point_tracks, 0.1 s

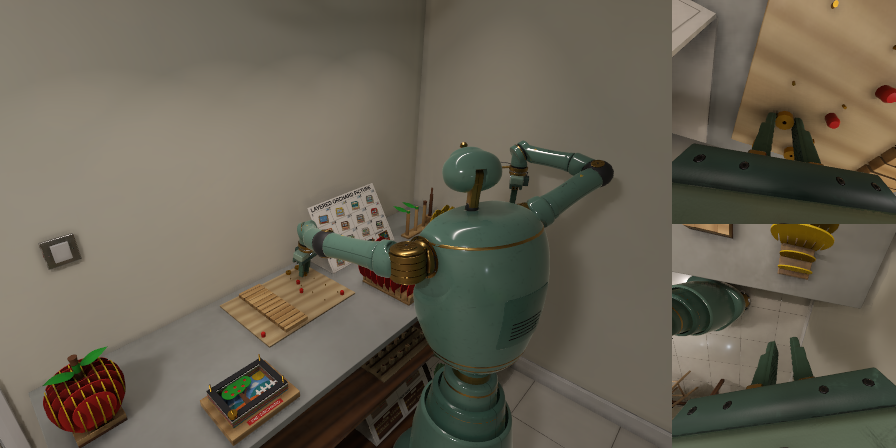R 728 -92 1672, 2 90 44, 37 -41 83, 18. L -136 204 1713, -12 85 52, -56 38 -74, 24. Base. Camera 952, -2 -90 -44
0: (516.5, 172.9, 1.620)
1: (511.3, 202.3, 1.656)
2: (511.4, 199.0, 1.688)
10: (305.1, 248.0, 1.650)
11: (299.7, 273.6, 1.696)
12: (306.1, 268.7, 1.729)
base: (0.000, 0.000, 0.000)

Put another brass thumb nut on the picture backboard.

0: (516.5, 172.9, 1.620)
1: (511.3, 202.3, 1.656)
2: (511.4, 198.9, 1.688)
10: (305.2, 246.7, 1.648)
11: (301.5, 271.0, 1.702)
12: (304.4, 268.8, 1.717)
